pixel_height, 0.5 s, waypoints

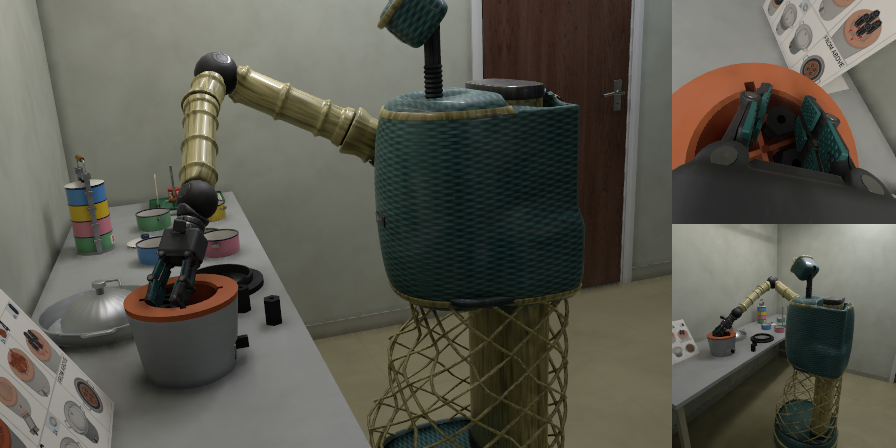R -364 473 1223, -20 65 -74, -97 0 26, 41. Base. Camera 639, -2 27 96, 100 8 0

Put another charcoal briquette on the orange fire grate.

R165274212499500501501
